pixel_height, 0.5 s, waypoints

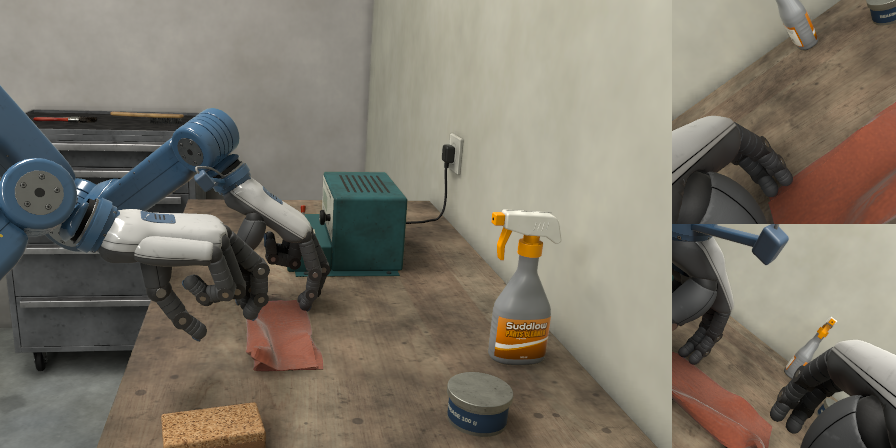R -138 383 803, 36 92 14, 88 -39 27, 51, tips 22 30 176, 34 103 178, 9 102 178, -14 57 93, -30 55 85. L -88 444 1010, -7 100 -5, -99 -7 -13, 82, tips 22 -17 177, 33 -120 178, 9 -119 178, -14 -57 91, -30 -56 82. Camera 469, 1 30 95, 100 -4 0

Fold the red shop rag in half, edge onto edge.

R221313087500500500499t500500500i500499500m500500500r500500500l500500500 L272295024500500500481t499491500i500509500m500510500r500500494l501498493
